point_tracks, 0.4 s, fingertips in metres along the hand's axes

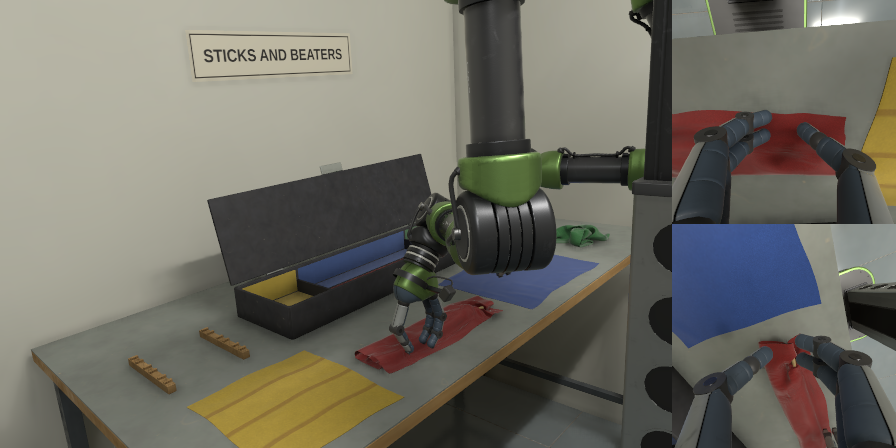R 359 95 1194, 8 97 23, 47 17 -86, 25, tips 0 -21 145, 12 21 147, -12 21 147. L 154 219 1000, 8 97 23, -82 19 -53, 28, tips 0 23 146, 12 -22 147, -12 -22 147. Base. Camera 1295, -8 -97 -24
0: (495.1, 213.5, 1.166)
1: (488.6, 263.4, 1.214)
2: (503.2, 268.1, 1.175)
3 thumb: (0.000, -0.021, 0.145)
4 index: (0.012, 0.021, 0.147)
5 middle: (-0.012, 0.021, 0.147)
10: (414.6, 279.8, 0.971)
11: (407.6, 344.4, 0.987)
12: (426.6, 336.4, 1.012)
13 thumb: (0.000, 0.023, 0.146)
14 index: (0.012, -0.022, 0.147)
15 middle: (-0.012, -0.022, 0.147)
base: (0.000, 0.000, 0.000)

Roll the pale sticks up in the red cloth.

0: (495.5, 213.6, 1.167)
1: (489.1, 263.4, 1.215)
2: (503.7, 268.1, 1.176)
10: (414.9, 282.6, 0.972)
11: (408.2, 347.2, 0.987)
12: (426.8, 339.1, 1.013)
